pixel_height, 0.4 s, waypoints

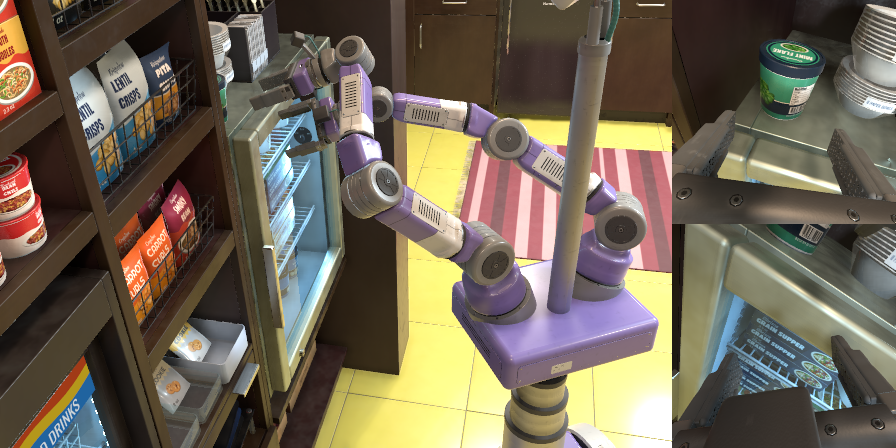R -160 742 1538, -96 28 2, -15 -59 79, 93. L -203 616 1486, -94 34 9, 10 0 100, 94. Camera 1437, -3 55 84, 100 6 0

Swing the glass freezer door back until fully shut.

R305129700500499499501 L260093819500500500500
